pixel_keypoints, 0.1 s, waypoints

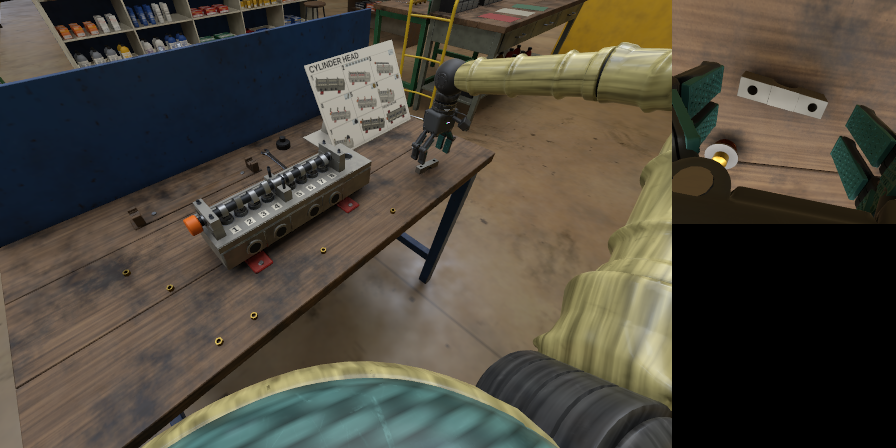R 303 -226 912, 0 68 73, -83 41 -38, 100. Base. Camera 570, 0 -68 -73

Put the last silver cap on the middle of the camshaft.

R601351517604394515578411516 B500500500
